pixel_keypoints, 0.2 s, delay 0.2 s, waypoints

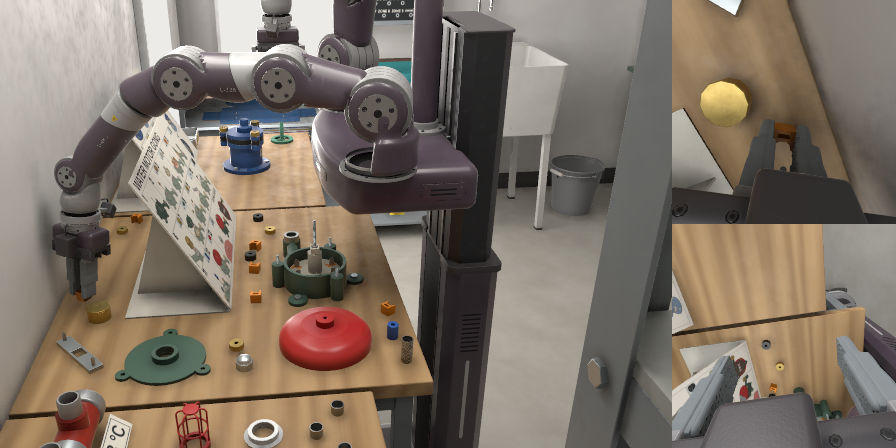R -135 -340 1606, 0 90 44, 99 -7 13, 94. L -473 121 1261, -9 95 31, -90 -21 39, 19. Base. Camera 1545, -1 -90 -43

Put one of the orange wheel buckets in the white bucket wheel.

R441209500419287500466284500 L241499454239591453248595458 B500500500
